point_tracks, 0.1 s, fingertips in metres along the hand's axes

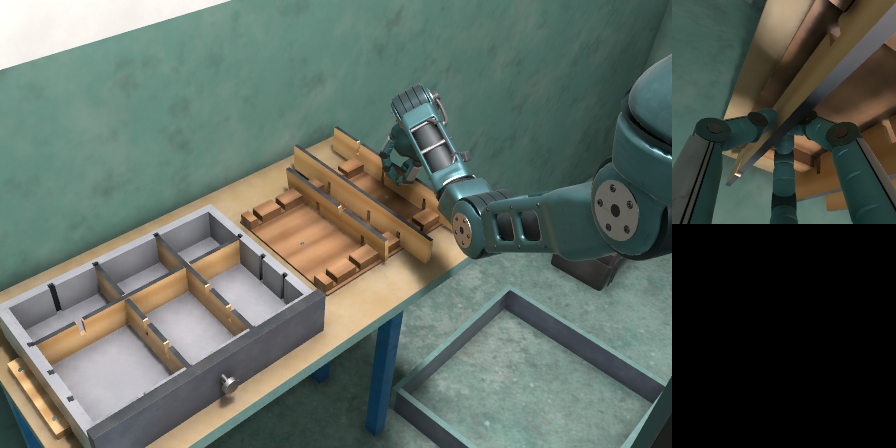R 120 -98 1417, -27 54 80, -74 41 -53, 2, tips 0 -15 153, 5 3 151, -5 3 151. Base. Camera 895, 5 -76 -65
0: (417.8, 134.8, 1.322)
1: (399.5, 171.3, 1.423)
2: (391.8, 175.4, 1.412)
3 thumb: (0.000, -0.015, 0.153)
4 index: (0.005, 0.003, 0.151)
5 middle: (-0.005, 0.003, 0.151)
base: (0.000, 0.000, 0.000)

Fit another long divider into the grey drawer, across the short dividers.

0: (418.1, 133.1, 1.319)
1: (405.1, 166.9, 1.429)
2: (386.5, 176.8, 1.401)
3 thumb: (0.000, 0.016, 0.133)
4 index: (-0.024, -0.014, 0.123)
5 middle: (0.026, -0.014, 0.122)
